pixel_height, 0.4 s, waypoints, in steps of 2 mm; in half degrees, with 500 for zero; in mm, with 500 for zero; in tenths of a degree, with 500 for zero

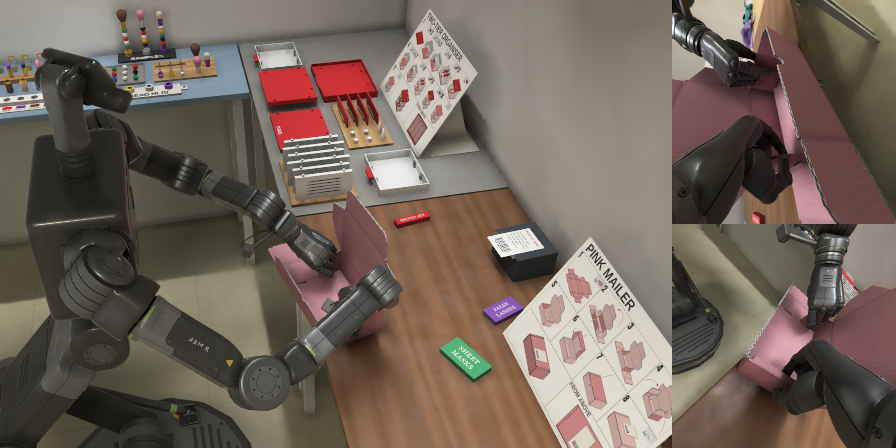R 49 1250 1128, 4 100 -5, -40 6 92, 1, tips 16 32 124, 18 52 122, 7 45 58, -10 43 56, -22 42 51. L -10 1259 1315, 42 84 35, -64 0 77, 0, tips 16 -37 107, 19 -51 108, 6 -45 62, -10 -43 56, -22 -42 51. Base. Camera 2088, 1 65 76, 100 -1 0

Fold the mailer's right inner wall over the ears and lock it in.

R351334409500501503499t502525490i502487494m500500505r500500501l500500500 L326269414500500501500t504481488i504517487m500501500r500500500l500500500
